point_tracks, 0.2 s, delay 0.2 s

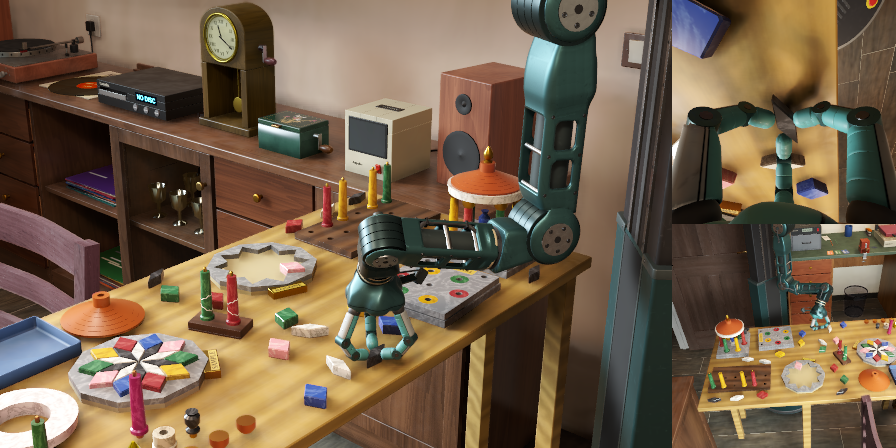R 61 213 1546, 0 93 37, 8 37 -93, 24, tips 0 -20 137, 18 10 137, -18 10 137. Base. Camera 1615, 0 -93 -37
0: (374.2, 287.6, 1.501)
1: (371.4, 348.1, 1.566)
2: (374.5, 361.6, 1.526)
3: (0.000, -0.020, 0.137)
4: (0.018, 0.010, 0.137)
5: (-0.018, 0.010, 0.137)
base: (0.000, 0.000, 0.000)

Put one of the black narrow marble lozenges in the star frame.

0: (374.2, 287.7, 1.502)
1: (371.9, 350.6, 1.559)
2: (373.9, 359.1, 1.533)
3: (0.000, -0.018, 0.135)
4: (0.013, 0.008, 0.134)
5: (-0.013, 0.008, 0.134)
